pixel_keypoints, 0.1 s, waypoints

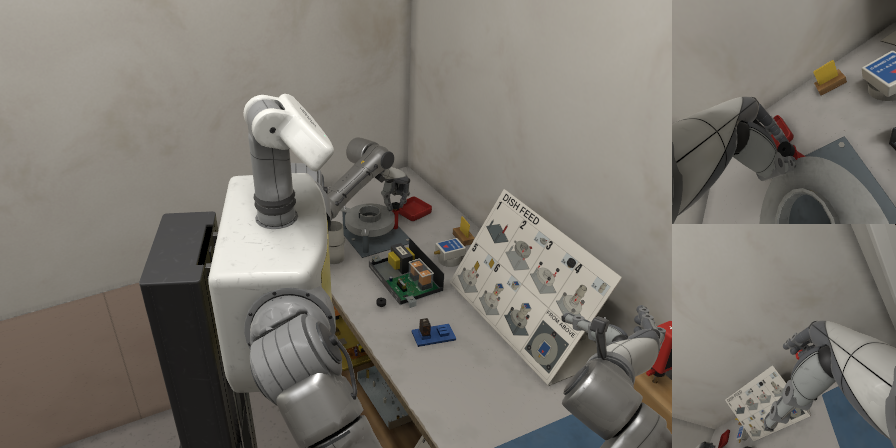R 437 149 1065, -9 -34 94, 99 3 10, 104, tips 9 -10 133, 25 112 135, 7 113 135, -11 113 131. L 184 -58 2021, 2 83 56, -87 29 -39, 11, tips 16 -32 134, 16 -69 135, 7 -49 68, -11 -46 60. Base. Camera 1165, -4 -83 -55

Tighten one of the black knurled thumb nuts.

R807693500 L559418500555469503562470496t501484496i502518494m500500500r500500500 B501499500
